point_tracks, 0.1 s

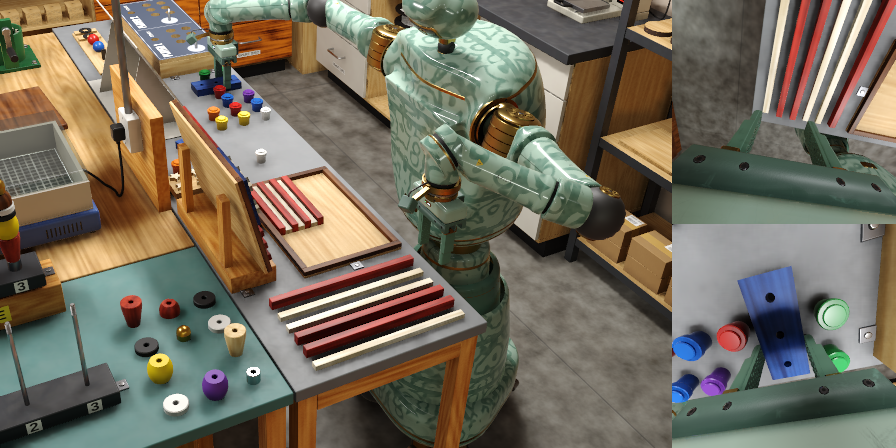R -327 -417 2460, -4 82 57, -46 -52 72, 55. L 183 44 1587, -2 82 57, -47 -52 72, 60. Base. Camera 1101, 3 -82 -57
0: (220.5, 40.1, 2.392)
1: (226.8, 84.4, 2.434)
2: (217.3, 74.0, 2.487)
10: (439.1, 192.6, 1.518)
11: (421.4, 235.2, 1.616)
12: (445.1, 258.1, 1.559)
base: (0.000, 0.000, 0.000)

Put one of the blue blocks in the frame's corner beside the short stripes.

0: (220.6, 37.6, 2.387)
1: (226.2, 81.4, 2.433)
2: (217.9, 72.4, 2.479)
10: (439.0, 192.6, 1.518)
11: (421.3, 235.2, 1.616)
12: (445.0, 258.1, 1.559)
